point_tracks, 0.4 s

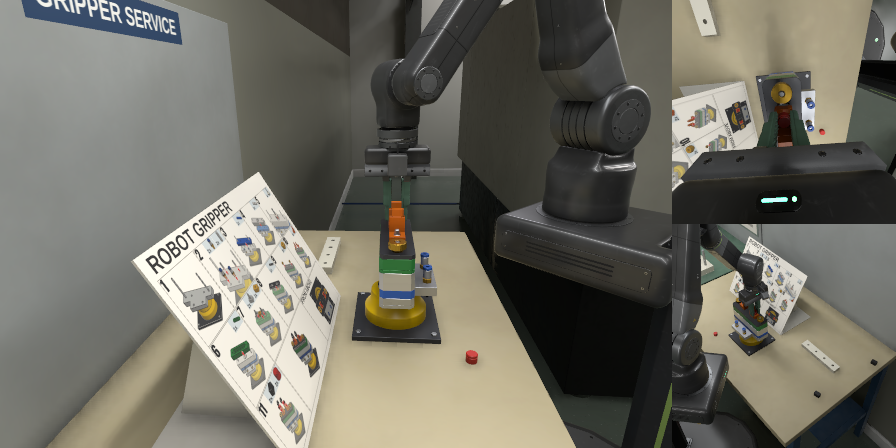R 109 -20 763, 3 95 32, 99 1 -12, 17. Base. Camera 1201, -3 -95 -32
0: (396.1, 145.8, 0.725)
1: (384.8, 212.1, 0.765)
2: (405.3, 212.2, 0.761)
base: (0.000, 0.000, 0.000)

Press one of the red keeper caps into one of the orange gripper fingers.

0: (396.0, 146.7, 0.725)
1: (381.8, 212.9, 0.766)
2: (408.3, 213.0, 0.761)
